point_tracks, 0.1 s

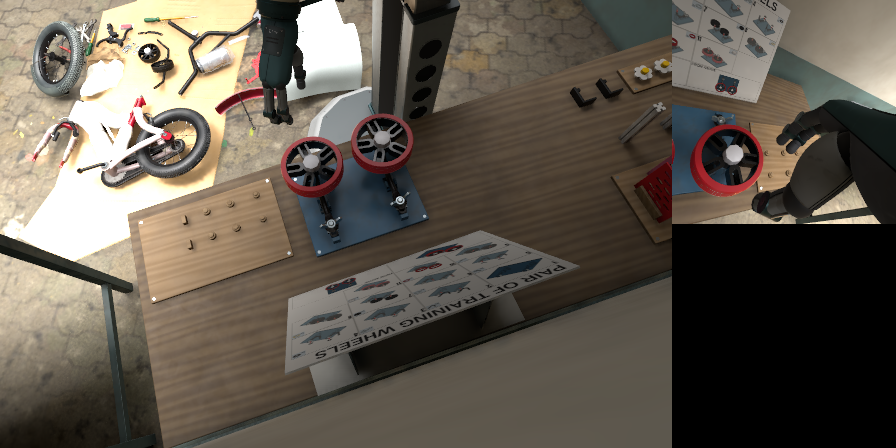R -77 -218 717, 12 36 93, -36 89 -29, 60, tips 15 9 124, 24 84 125, 7 84 125. Base. Camera 825, -7 -34 -94
0: (273.5, 47.6, 0.606)
1: (300.0, 81.3, 0.729)
2: (282.3, 117.6, 0.705)
3: (0.015, 0.009, 0.124)
4: (0.024, 0.084, 0.125)
5: (0.007, 0.084, 0.125)
base: (0.000, 0.000, 0.000)

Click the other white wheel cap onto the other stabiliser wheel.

done
